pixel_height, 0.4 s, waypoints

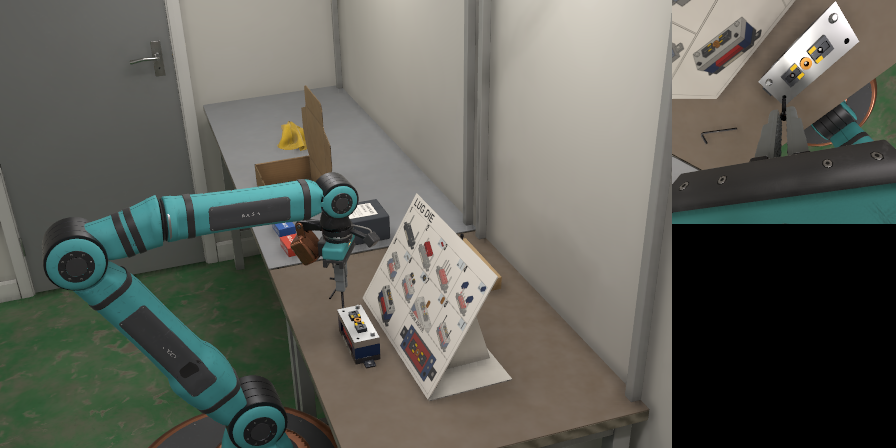R -50 974 1595, 0 100 0, -26 0 -97, 8. Base. Camera 1108, -3 46 89, 100 6 0

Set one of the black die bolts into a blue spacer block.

R341288121500500500492 B500500500
